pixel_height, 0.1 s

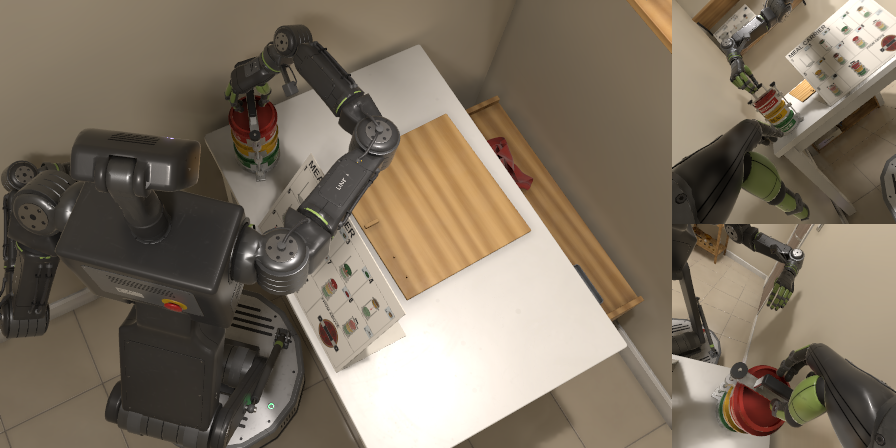R -146 1401 897, 0 100 -1, -99 0 -15, 33, tips 15 23 124, 24 71 125, 6 71 125, -10 40 66, -21 39 60. L -461 1506 724, 35 93 13, -86 37 -35, 96, tips 15 12 123, 21 -106 124, 4 -106 125, -13 -107 122, -28 -104 102. Base. Camera 1650, 4 92 39, 100 -4 0

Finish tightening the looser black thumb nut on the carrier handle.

R250103249500500500495t500505500i500496500m500495500r500500500l500500499 L116187144500500500500 B500500500
